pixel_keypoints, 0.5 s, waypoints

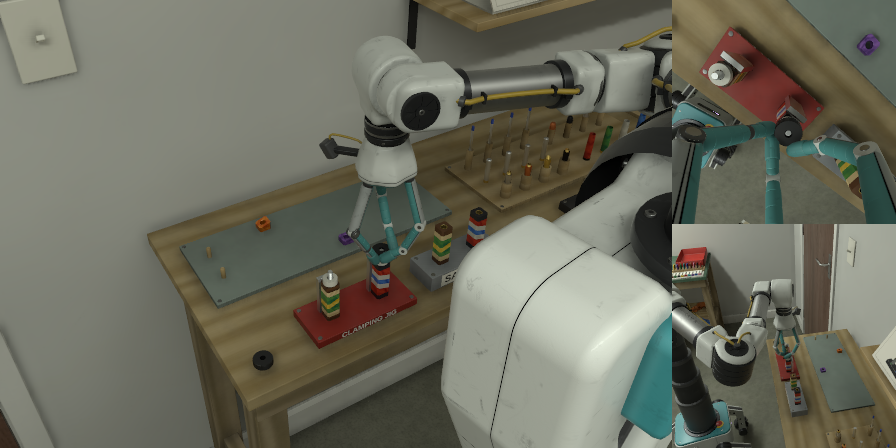R 72 44 1001, 2 79 62, 75 -42 51, 17, tips 0 -16 198, -8 14 191, -8 -10 193. Camera 748, -1 -79 -62

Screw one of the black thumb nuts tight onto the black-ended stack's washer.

R548444501541546505551537497t500510498i510487504m506511502
